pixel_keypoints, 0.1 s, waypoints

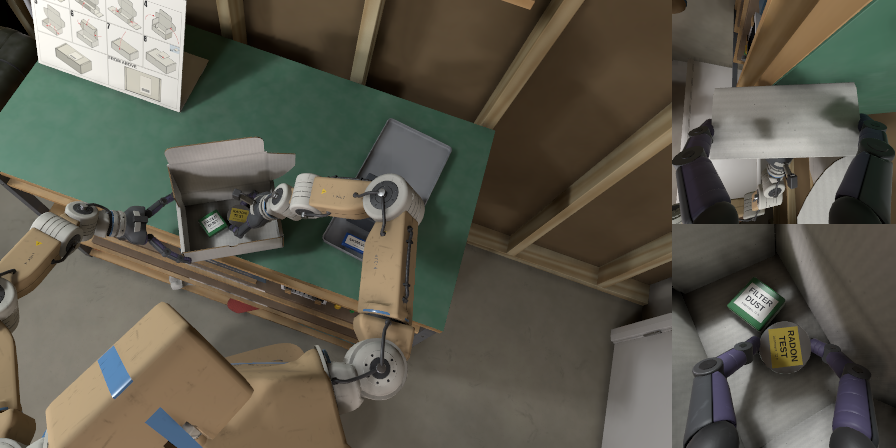R -245 -20 1283, -62 11 78, 31 -88 37, 53, tips 0 -34 146, 0 36 146. L -367 10 1239, 77 7 63, -20 -92 34, 126, tips 0 85 138, 0 -83 140. Base. Camera 1230, 9 -36 -93

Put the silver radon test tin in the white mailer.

R427478504398502506407472502t500502500i500496500 L299500500347464500352547500t500479508i500534510
